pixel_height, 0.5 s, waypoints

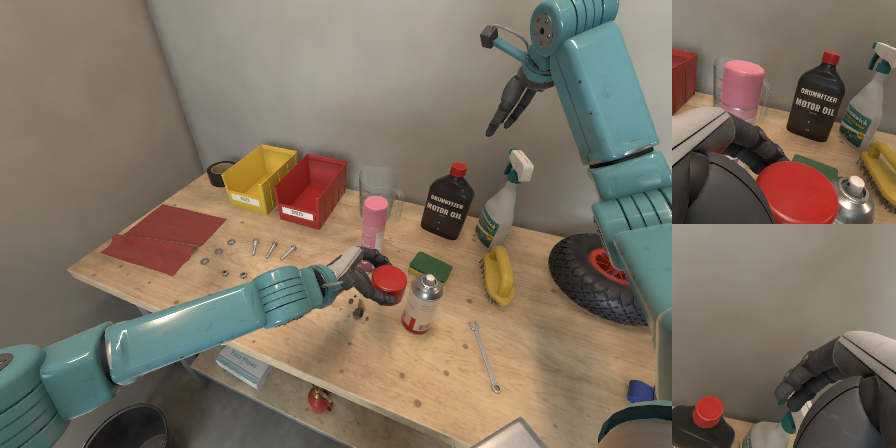R 326 227 568, -17 97 17, 69 0 73, 54, tips 15 12 124, 21 82 125, 5 82 126. L 94 429 331, 81 59 -1, -1 0 -100, 58, tips 15 -11 124, 21 -83 125, 4 -85 125. Camera 602, 0 65 76, 100 0 0

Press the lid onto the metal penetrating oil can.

R498123374t500500500i500500500m500500500 L399260204500498500485t500490499i500507499m500504500
